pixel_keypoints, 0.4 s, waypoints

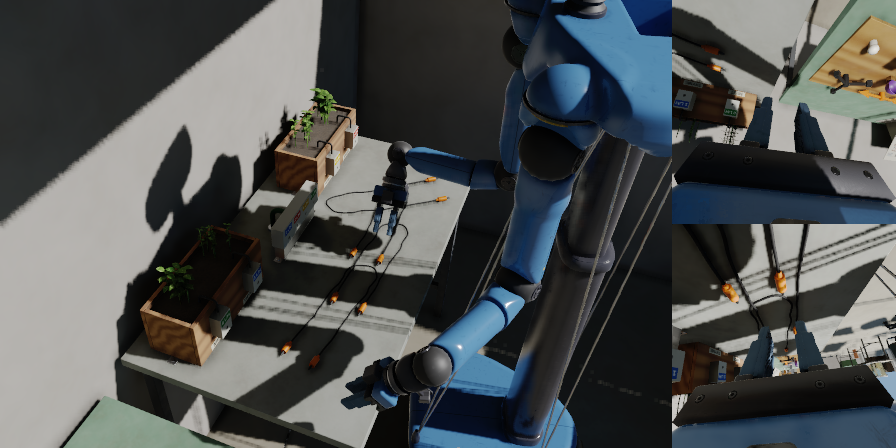R 136 16 1863, -22 97 9, 94 24 -26, 30. L 32 366 1374, -69 41 60, -26 64 -73, 30. Base. Camera 1350, 1 -75 -66

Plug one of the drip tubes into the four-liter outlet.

R554481525536536525553542525 L555731500 B500500500
